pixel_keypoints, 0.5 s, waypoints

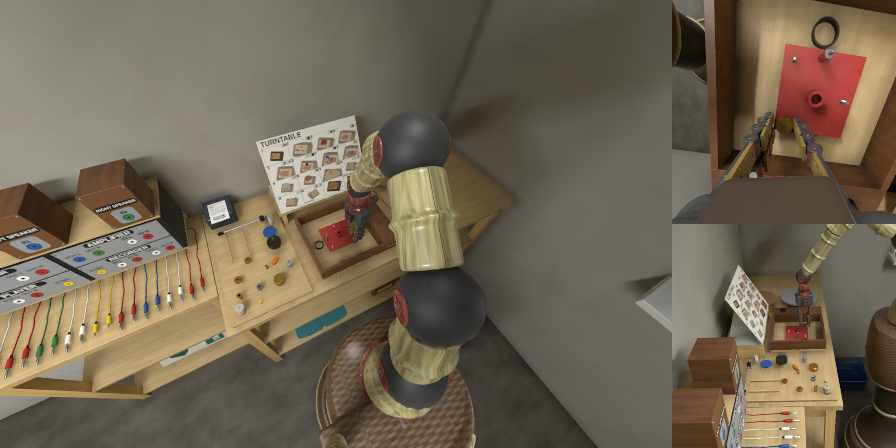R 77 42 1007, 0 60 80, -61 -64 48, 31. Base. Camera 900, 0 -59 -80

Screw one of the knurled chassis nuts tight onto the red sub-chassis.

R519486499521518504514510496 B501499500
